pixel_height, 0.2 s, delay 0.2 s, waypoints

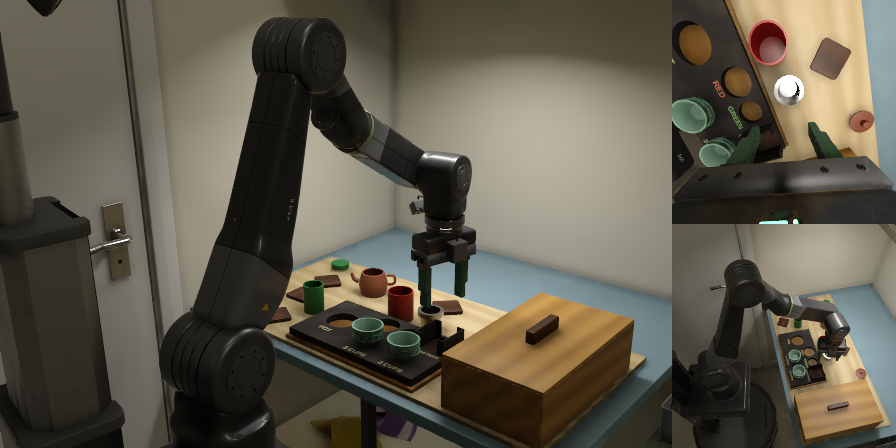R 178 543 1209, 0 100 0, 85 0 52, 68. Base. Camera 641, -1 32 95, 100 3 0

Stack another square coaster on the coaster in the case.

R444287094500518500500 B500500500
